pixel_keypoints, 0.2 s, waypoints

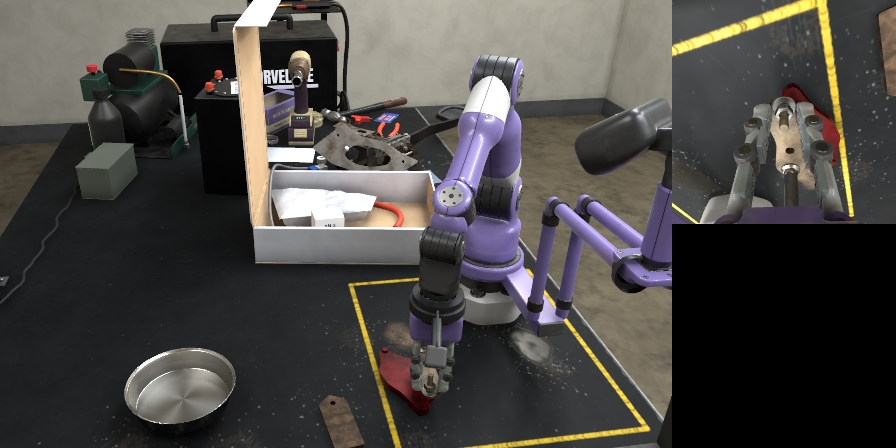R 126 207 857, 0 88 48, -100 -4 8, 21. Camera 658, 0 -88 -48

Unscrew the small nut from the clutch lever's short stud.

R599621500602725507582733492
